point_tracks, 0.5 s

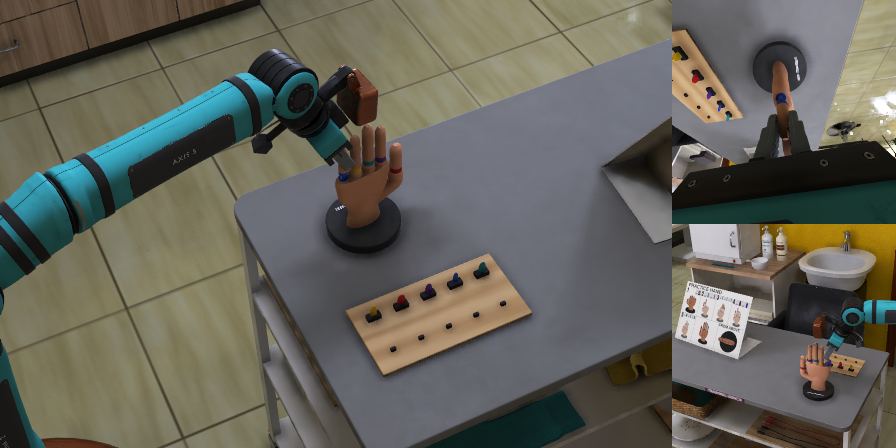R 10 -106 1802, 40 42 82, -51 -64 58, 14. Camera 1480, -4 -66 -75
0: (310.4, 119.7, 1.704)
1: (346.8, 163.4, 1.792)
2: (335.8, 150.4, 1.812)

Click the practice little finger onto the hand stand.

0: (311.5, 126.7, 1.716)
1: (345.2, 167.1, 1.808)
2: (338.8, 159.5, 1.819)
